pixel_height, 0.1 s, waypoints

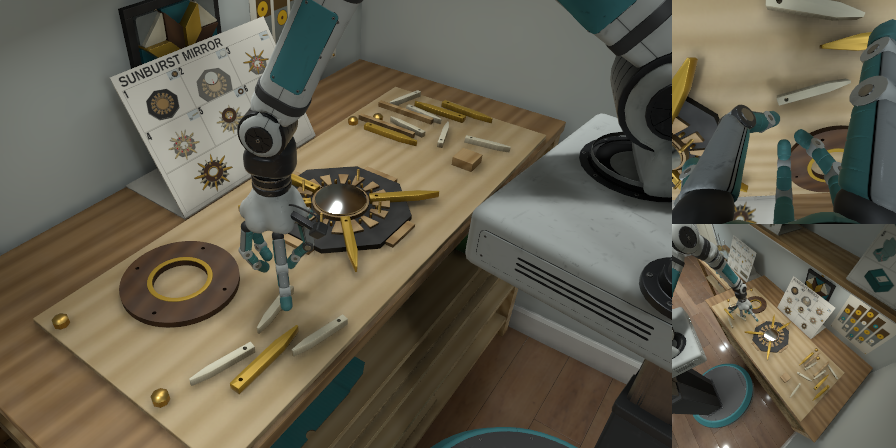R -94 664 744, -1 100 1, -99 -1 11, 28, tips 0 -22 147, 113 -37 129, 13 18 147, -13 18 147, -113 -37 129. Base. Camera 743, 0 62 78, 100 -1 0

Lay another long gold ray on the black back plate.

R268301078499536500499t500500500i500500500m501501500r500500500l500500500 B500500500
